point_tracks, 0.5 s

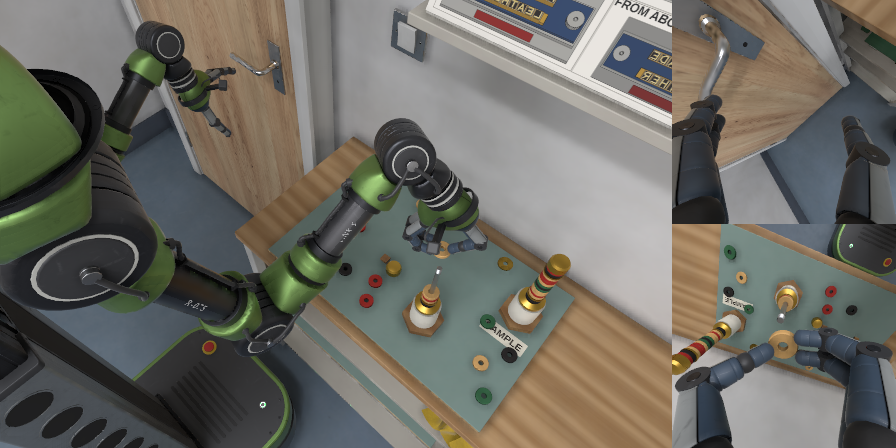R 181 44 800, 9 57 81, -94 -21 26, 19, tips 0 -18 129, 12 18 131, -12 18 131. L -268 -299 1141, 38 -3 92, -2 100 4, 126, tips 0 75 145, 12 -74 147, -12 -74 147. Base. Camera 1775, -2 -56 -83
0: (447.4, 206.4, 0.703)
1: (451.9, 251.0, 0.795)
2: (428.8, 245.9, 0.805)
3: (0.000, -0.018, 0.129)
4: (0.012, 0.018, 0.131)
5: (-0.012, 0.018, 0.131)
10: (193.1, 89.1, 1.030)
11: (225.3, 130.7, 1.144)
12: (226.0, 70.5, 1.138)
13: (0.000, 0.075, 0.145)
14: (0.012, -0.074, 0.147)
15: (-0.012, -0.074, 0.147)
base: (0.000, 0.000, 0.000)

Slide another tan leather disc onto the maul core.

0: (449.6, 210.4, 0.706)
1: (450.3, 253.6, 0.800)
2: (435.8, 250.4, 0.807)
3: (0.000, -0.008, 0.123)
4: (0.012, 0.010, 0.127)
5: (-0.012, 0.010, 0.127)
10: (193.0, 89.1, 1.030)
11: (225.2, 130.7, 1.144)
12: (225.9, 70.4, 1.138)
